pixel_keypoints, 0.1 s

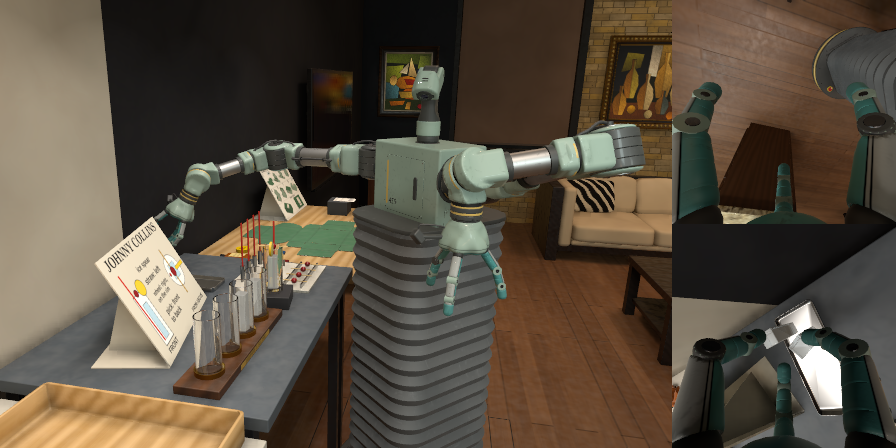R -569 53 1778, -49 86 10, 83 43 36, 47, tips 0 -32 146, 27 16 147, -27 16 146. L 241 134 1035, -1 96 26, -54 -23 81, 142, tips 0 82 147, 71 -41 147, -71 -41 147. Base. Camera 670, 1 -97 -26

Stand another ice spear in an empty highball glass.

R347476499320515498340529500t500499500i500500500m500500500 L627513500594582500654623500 B500500500
